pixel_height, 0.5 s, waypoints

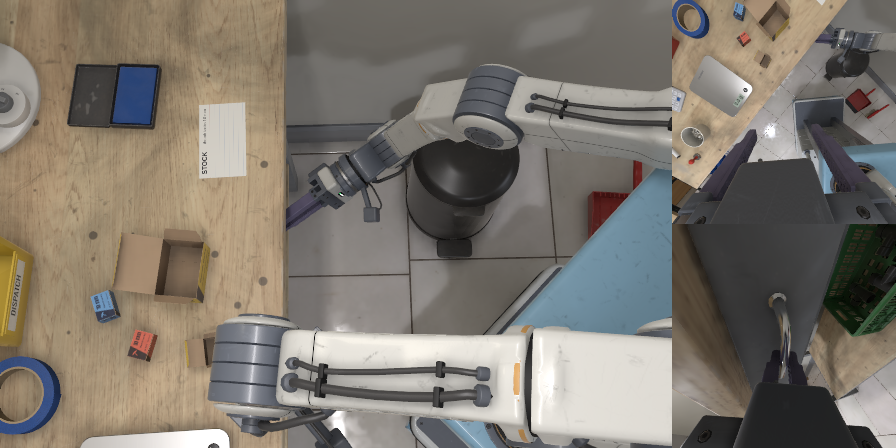R -153 1243 319, -81 29 -51, 34 94 -1, 11. L -77 787 37, 0 100 0, 70 0 72, 80. Camera 1292, -4 97 25, 100 4 0

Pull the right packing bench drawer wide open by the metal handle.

R387225048501500500489 L291383505
